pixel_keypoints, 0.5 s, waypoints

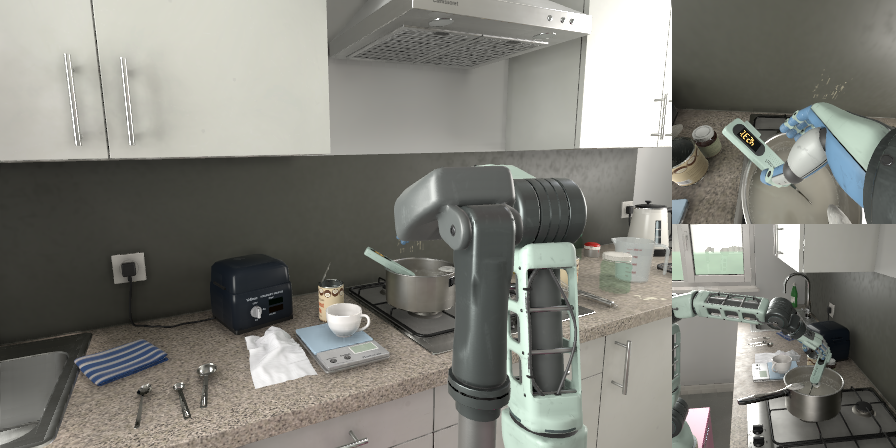R 195 42 1189, -47 87 14, 3 -15 99, 56, tips 13 5 105, 18 74 106, 3 74 105, -10 74 102, -23 76 91. Camera 468, -3 -99 -16

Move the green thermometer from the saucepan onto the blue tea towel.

R580478517559533514556525520t500500500i500500500m500500500r500500500l500500500
